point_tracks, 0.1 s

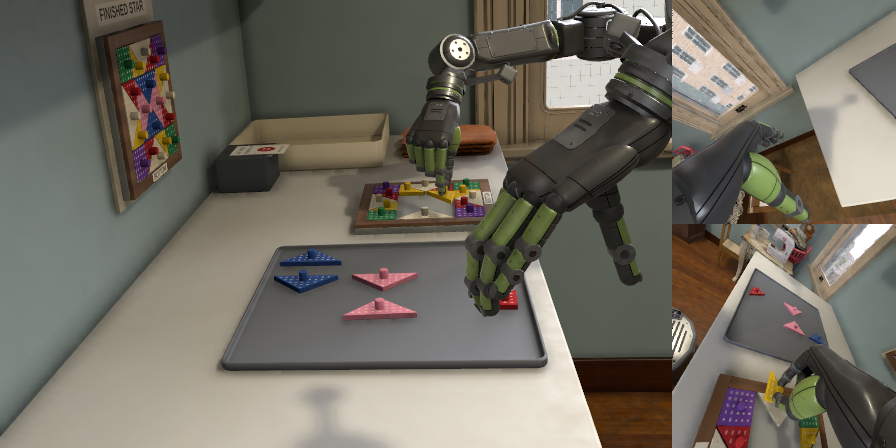R 179 -66 1308, 7 94 33, -44 33 -84, 2, tips 15 34 124, 16 57 126, 6 45 65, -10 41 58, -22 41 53. L 168 42 600, 8 94 33, 99 -11 8, 96, tips 15 12 123, 21 -106 124, 4 -106 125, -13 -107 122, -28 -104 102. Base. Camera 1223, -8 -94 -33
0: (440.3, 112.7, 1.269)
1: (444.5, 181.8, 1.317)
2: (440.3, 185.5, 1.299)
3: (0.015, 0.034, 0.124)
4: (0.016, 0.057, 0.126)
5: (0.006, 0.045, 0.065)
6: (-0.010, 0.041, 0.058)
7: (-0.022, 0.041, 0.053)
10: (557.3, 124.5, 0.560)
11: (627.3, 269.7, 0.604)
12: (480.6, 287.3, 0.595)
13: (0.015, 0.012, 0.123)
14: (0.021, -0.106, 0.124)
15: (0.004, -0.106, 0.125)
16: (-0.013, -0.107, 0.122)
17: (-0.028, -0.104, 0.102)
base: (0.000, 0.000, 0.000)

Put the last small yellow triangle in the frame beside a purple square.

0: (439.8, 118.7, 1.300)
1: (443.0, 186.1, 1.348)
2: (441.0, 189.6, 1.330)
3: (0.016, 0.042, 0.122)
4: (0.017, 0.050, 0.123)
7: (-0.021, 0.041, 0.053)
10: (557.2, 124.7, 0.560)
11: (627.2, 269.9, 0.604)
12: (480.5, 287.5, 0.595)
